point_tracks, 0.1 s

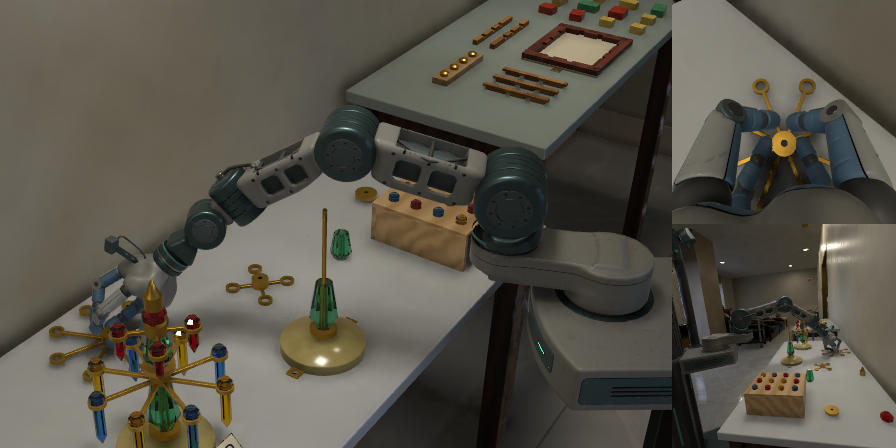R -401 174 1786, -71 67 22, 30 1 95, 33, tips 0 -20 154, 17 0 152, 0 32 157, -32 0 157. Base. Camera 1142, 2 -85 -53
0: (148.8, 278.6, 1.760)
1: (93.8, 325.6, 1.761)
2: (109.8, 323.0, 1.812)
3: (0.000, -0.020, 0.154)
4: (0.017, 0.000, 0.152)
5: (0.000, 0.032, 0.157)
6: (-0.032, 0.000, 0.157)
base: (0.000, 0.000, 0.000)

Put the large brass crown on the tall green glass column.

0: (152.5, 261.4, 1.740)
1: (99.7, 310.1, 1.745)
2: (110.7, 308.2, 1.782)
3: (0.000, -0.019, 0.153)
4: (0.016, 0.000, 0.152)
5: (0.000, 0.015, 0.151)
6: (-0.016, 0.000, 0.151)
